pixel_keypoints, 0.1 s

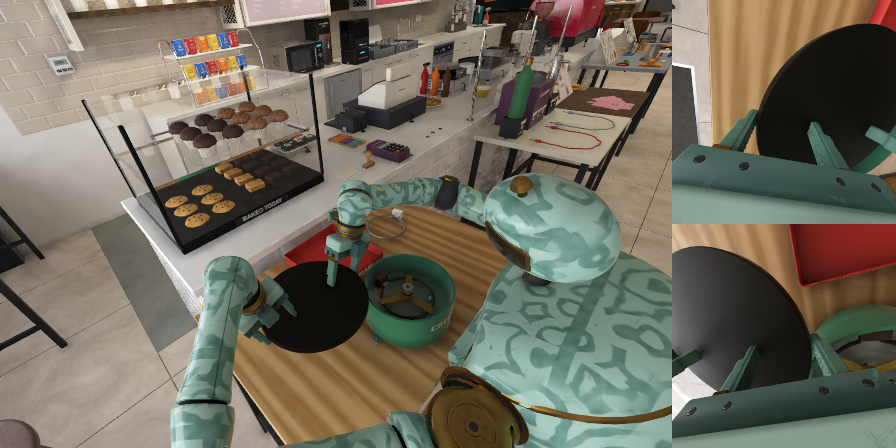R 17 133 791, -13 91 40, 71 -20 67, 71. L -128 226 685, 29 63 72, 66 -68 33, 71. Base. Camera 730, -8 -80 -59

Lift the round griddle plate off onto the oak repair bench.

R496522487478593489501577485 L398622492440635492413679497 B500500500
